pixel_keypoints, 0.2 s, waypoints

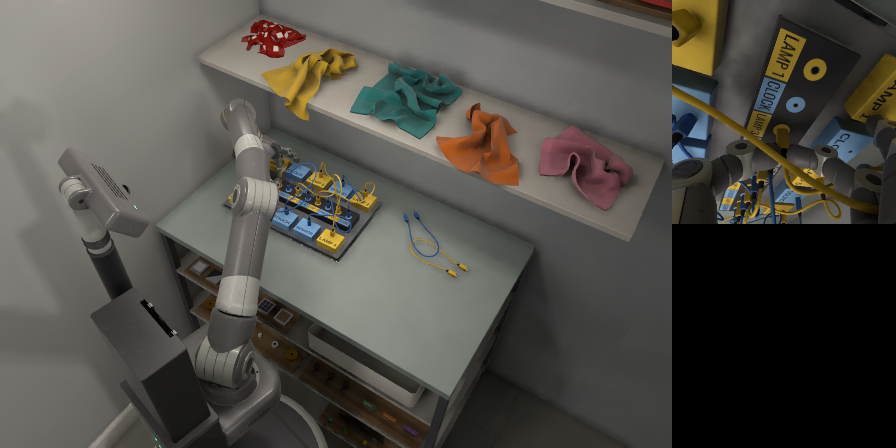R -183 -144 1901, 38 63 68, 21 -78 59, 5, tips 0 -16 158, 30 94 176, 0 13 161, -30 96 176. Base. Camera 1381, 0 -67 -74

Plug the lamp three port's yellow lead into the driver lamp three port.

R428400508444441509445436506t500521487i500500500m500467476r500500500 B500500500
